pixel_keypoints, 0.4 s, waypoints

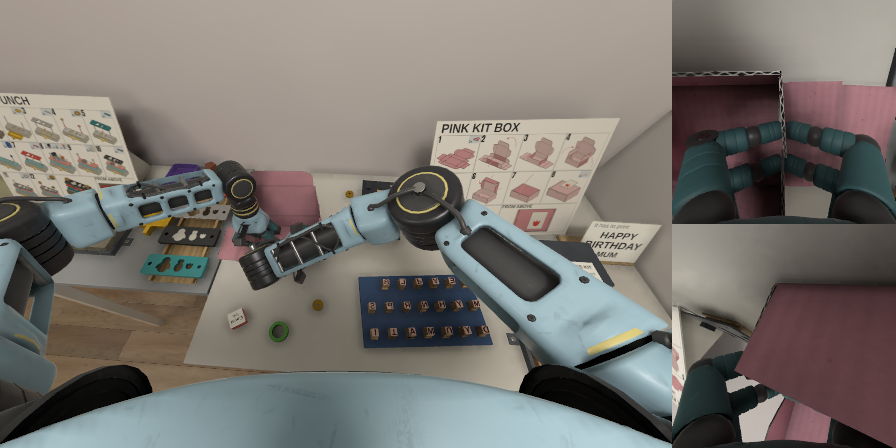R -36 23 621, 46 -26 85, -89 -8 46, 3, tips 19 -8 109, 19 11 105, -19 4 106, -19 -5 111. L -212 57 649, 0 67 75, -100 -3 2, 0, tips 19 7 108, 19 -7 107, -19 -7 107, -19 6 107. Base. Head 0 56. Camera 566, 0 -56 -83

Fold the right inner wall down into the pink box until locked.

R460531508489513512484513506t500505496i500493497m500494497r500511490 L412485504421530503428530503t500498498i500504497m500502500r500499500 E500499
